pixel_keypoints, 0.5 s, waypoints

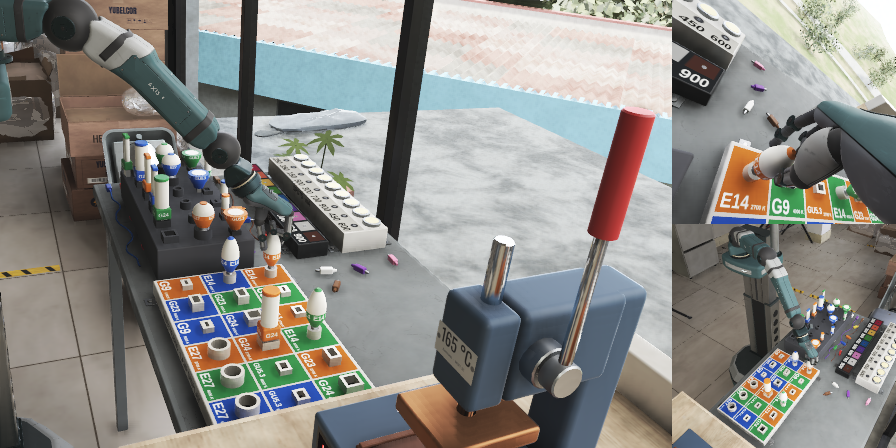R -137 39 1472, -10 90 42, 99 7 9, 9, tips 1 29 124, 28 63 125, 7 44 70. Base. Camera 787, 10 -90 -42

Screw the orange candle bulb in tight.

R440451500432526500441527500t517510497i489492496m500500499
